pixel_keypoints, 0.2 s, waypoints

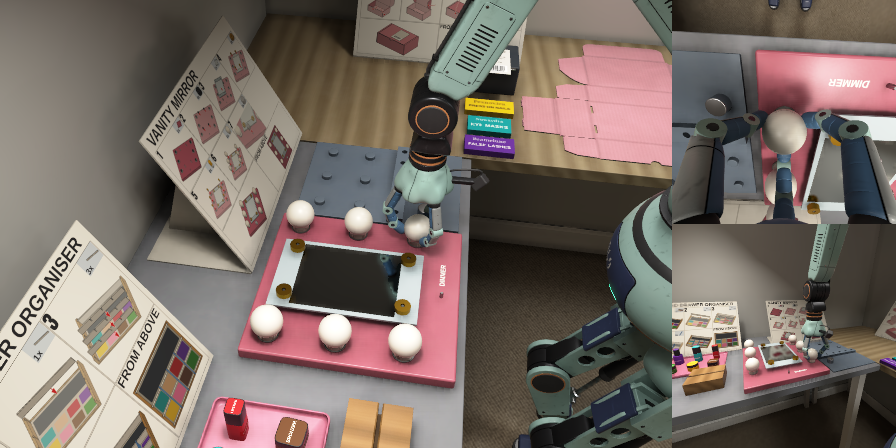R 143 7 1139, -1 72 69, -60 55 -59, 40, tips 0 -28 145, 24 17 145, -23 13 145. Base. Camera 841, 1 -73 -68

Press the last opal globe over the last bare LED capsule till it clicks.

R588423497590490496573516499t500498500i502501500m498501500
